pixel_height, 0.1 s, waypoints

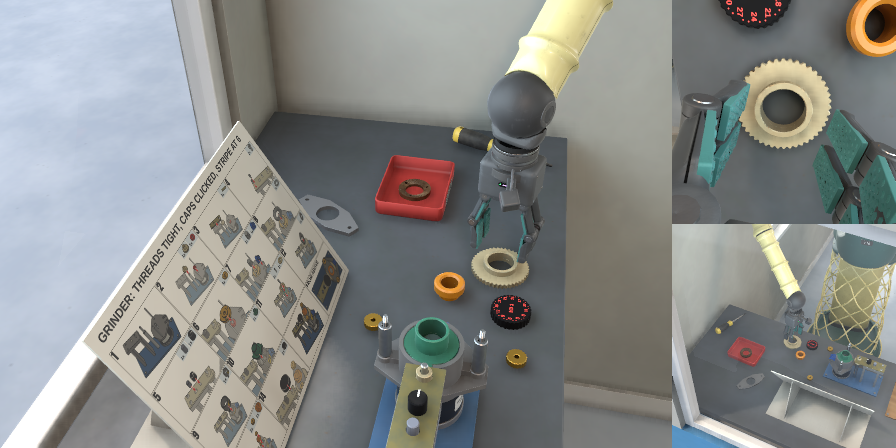R 222 696 814, 0 100 0, -86 0 51, 62. Base. Camera 760, -3 63 78, 100 5 0

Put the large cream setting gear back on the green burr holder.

R500254032500500500500 B500500500
